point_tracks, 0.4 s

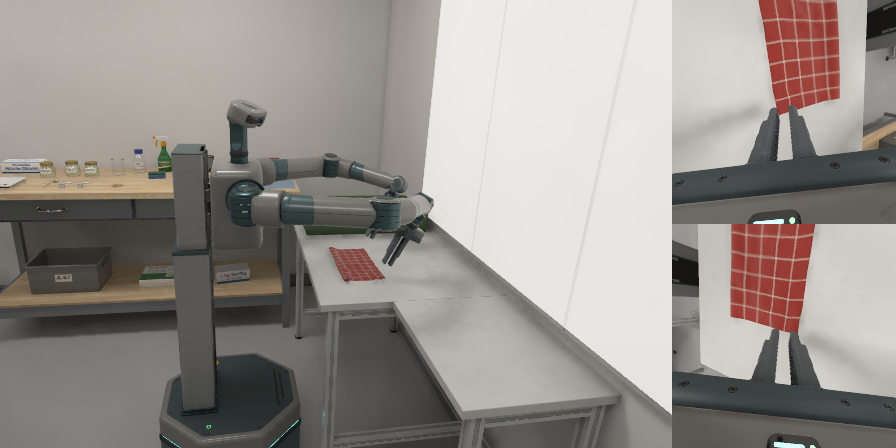R 200 144 1773, -46 85 26, 87 37 32, 16. L 153 50 2062, -48 87 12, -85 -42 -32, 16. Base. Camera 1536, 4 -95 -31
0: (402.5, 234.0, 1.742)
1: (383.1, 258.7, 1.768)
2: (390.9, 261.9, 1.779)
10: (382.4, 210.7, 2.048)
11: (365.9, 232.4, 2.056)
12: (372.4, 235.7, 2.068)
base: (0.000, 0.000, 0.000)

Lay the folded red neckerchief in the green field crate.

0: (402.4, 229.0, 1.736)
1: (385.0, 254.9, 1.765)
2: (393.1, 257.5, 1.776)
10: (381.3, 205.9, 2.039)
11: (367.0, 229.2, 2.052)
12: (374.0, 231.8, 2.062)
